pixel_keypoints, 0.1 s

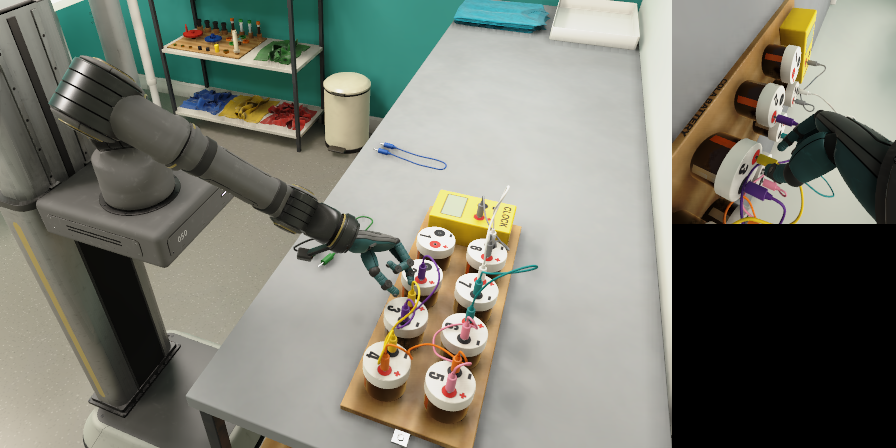R 108 99 863, 50 86 -10, 79 -41 47, 12, tips 13 22 105, 13 57 105, 6 36 62. Base. Camera 730, -1 -78 -63

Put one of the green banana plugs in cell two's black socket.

R505465502537562520548550519t500500500i500500500m500500499 B500500500
